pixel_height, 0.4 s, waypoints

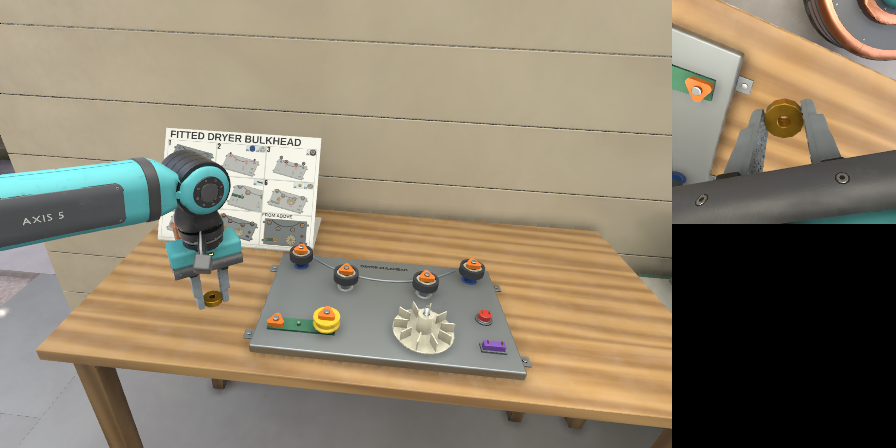R -203 476 546, 0 100 1, -87 0 -50, 32. Camera 595, 2 50 86, 100 -4 0

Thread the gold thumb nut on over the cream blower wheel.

R274292127499468500490
